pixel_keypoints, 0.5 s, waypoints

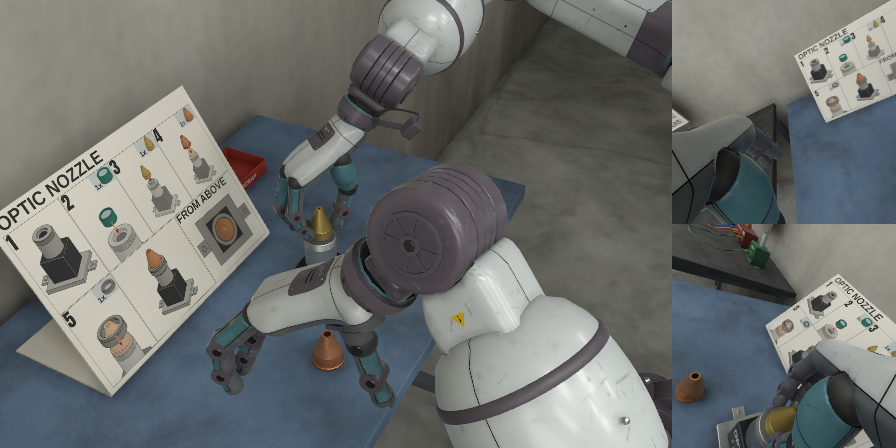R -25 -2 1196, 3 79 61, -95 21 -22, 26, tips 22 33 153, 34 80 154, 9 79 154. L -26 149 752, 3 79 61, 97 13 -21, 119, tips 21 14 152, 30 -130 154, 6 -130 154. Base. Camera 1674, -3 -79 -61

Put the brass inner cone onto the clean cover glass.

R479400502492496500473502503t501514497i499494498m500493497 L465592500 B500500500
